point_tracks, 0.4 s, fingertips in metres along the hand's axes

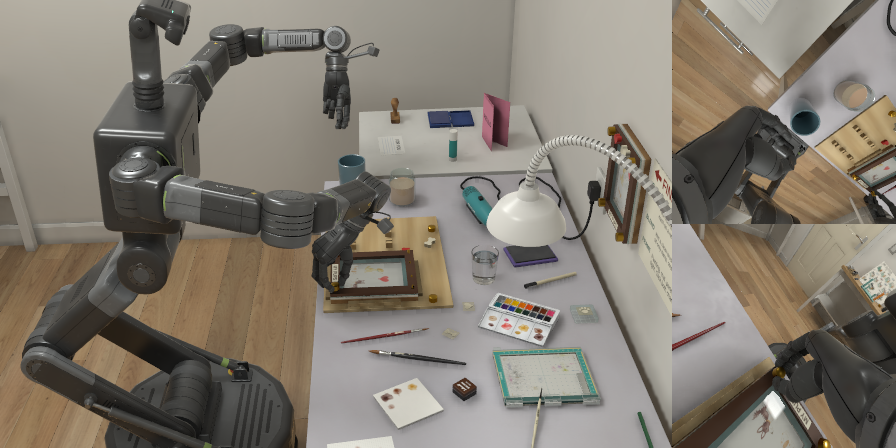R -3 132 1795, 5 85 53, -89 28 -35, 12, tips 15 32 124, 24 60 125, 6 58 125, -10 43 56, -22 41 51. L 11 -282 2190, -9 86 -49, -11 -50 -86, 23, tips 15 -27 124, 24 -66 125, 6 -66 125, -10 -40 66, -21 -39 59. Base. Camera 1117, -5 -85 -53
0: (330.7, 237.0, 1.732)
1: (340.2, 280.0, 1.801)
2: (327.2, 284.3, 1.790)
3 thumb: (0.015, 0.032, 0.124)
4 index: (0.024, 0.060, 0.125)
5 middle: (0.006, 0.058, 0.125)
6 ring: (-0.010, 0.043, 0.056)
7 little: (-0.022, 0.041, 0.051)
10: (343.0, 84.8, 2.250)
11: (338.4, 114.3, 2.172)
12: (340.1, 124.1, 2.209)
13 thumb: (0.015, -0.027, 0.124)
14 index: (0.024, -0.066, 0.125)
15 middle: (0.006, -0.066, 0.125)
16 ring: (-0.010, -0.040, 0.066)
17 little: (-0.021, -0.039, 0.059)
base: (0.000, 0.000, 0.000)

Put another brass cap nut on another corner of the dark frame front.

0: (330.4, 238.3, 1.734)
1: (337.4, 282.0, 1.801)
2: (329.4, 284.7, 1.794)
3 thumb: (0.015, 0.044, 0.120)
4 index: (0.023, 0.054, 0.123)
5 middle: (0.006, 0.052, 0.122)
7 little: (-0.021, 0.041, 0.052)
10: (342.9, 84.8, 2.250)
11: (338.3, 114.3, 2.172)
12: (340.0, 124.1, 2.209)
17 little: (-0.022, -0.039, 0.059)
